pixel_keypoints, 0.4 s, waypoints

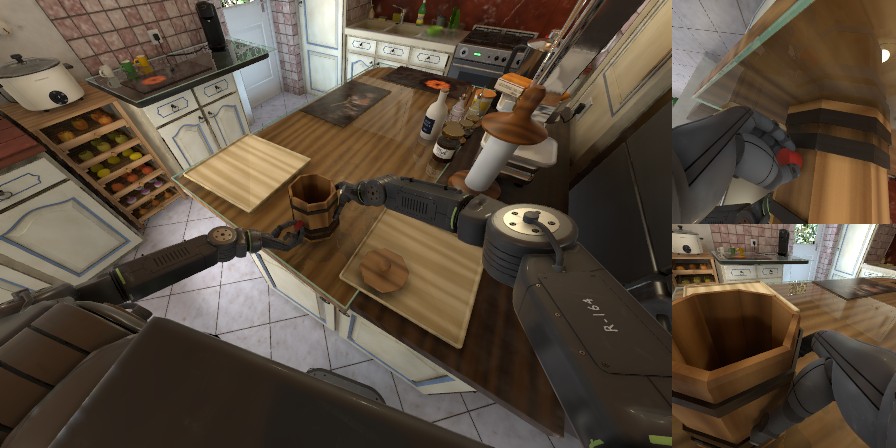R -10 -61 703, -57 57 59, -15 -78 61, 81, tips 12 -11 103, 17 95 102, 5 90 105, -8 34 56, -18 33 50. L -116 7 670, 65 -66 38, -58 -75 -31, 13, tips 12 -26 104, 20 -51 105, 4 -53 104, -9 -36 47, -18 -35 43. Base. Head 18 52. Camera 611, 0 -61 -79

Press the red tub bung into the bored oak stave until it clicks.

R519431497497487502493454493t500500500i505488504m500500500r500500499l500500500 L431543504460496506464503500t504473488i498512495m500514494r500501500l500500500 B500500500 E500500
